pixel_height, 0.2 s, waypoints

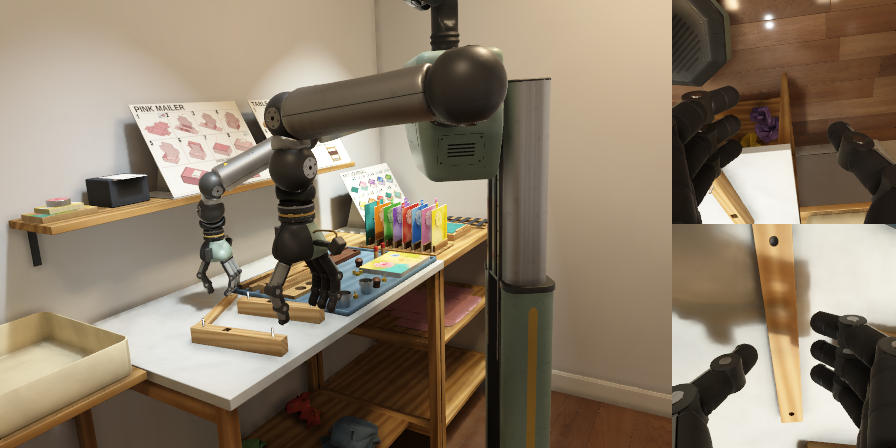R -365 497 1489, 1 100 0, 98 -1 -18, 40, tips 0 -29 145, 23 28 146, 0 28 147, -23 28 147. L -73 324 850, 0 100 0, -71 0 -70, 66, tips 0 43 145, 23 -41 147, 0 -41 147, -23 -41 147. Base. Camera 560, -1 21 98, 100 6 0

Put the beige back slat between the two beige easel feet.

R219290054500500501501t500500500i500500500m500501499r500500500 L303306236501500501501t500500500i500500500m500500500r500500500 B500500500
